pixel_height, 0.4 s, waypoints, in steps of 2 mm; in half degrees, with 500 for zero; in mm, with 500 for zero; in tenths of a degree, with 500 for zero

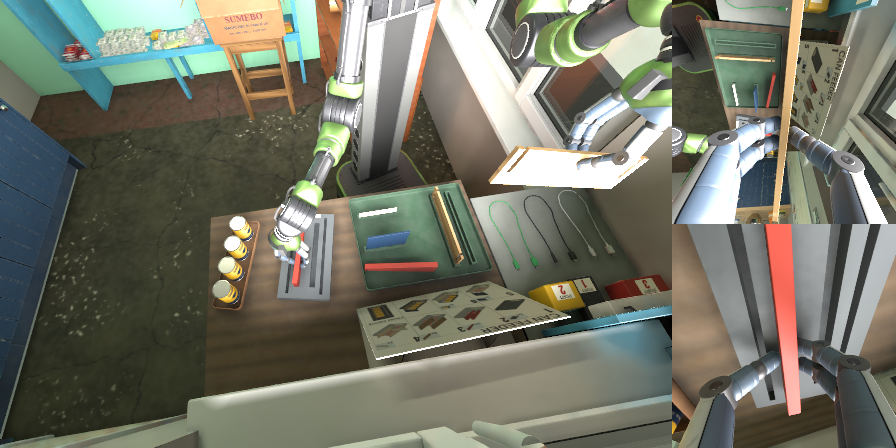R -158 886 312, 14 97 -21, 99 -15 -2, 15, tips 0 -12 143, 12 20 148, -12 20 148. L 369 386 301, -25 96 -13, 14 -10 -99, 3, tips 0 11 145, 12 -9 146, -12 -9 146. Base. Camera 1734, -3 90 44, 100 4 0

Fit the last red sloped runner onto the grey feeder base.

R295256442500499500509t500491502i500502499m500501499 L582156674500500500497t500490496i500510496m500510496 B500500500
